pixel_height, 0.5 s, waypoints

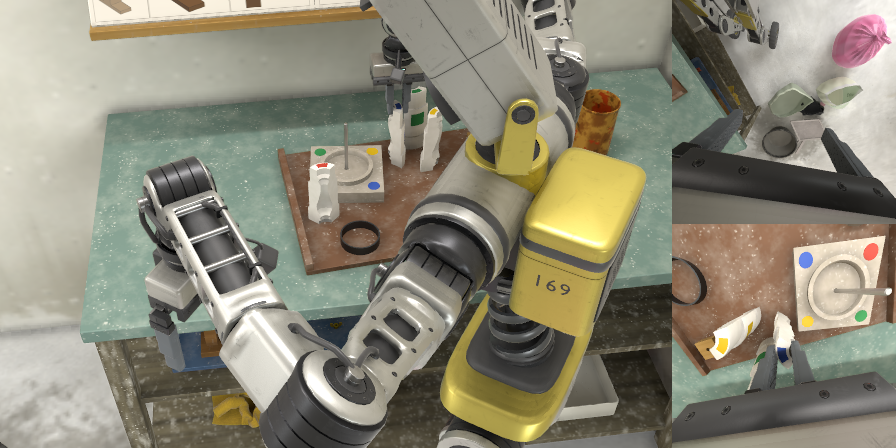R 105 1061 1443, 0 100 0, -99 0 -12, 20. L -170 782 643, 0 100 0, -49 0 -87, 110. Base. Camera 1216, -1 70 72, 100 2 0

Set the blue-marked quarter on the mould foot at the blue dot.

R393094196500523500490 L205322433 B500500500
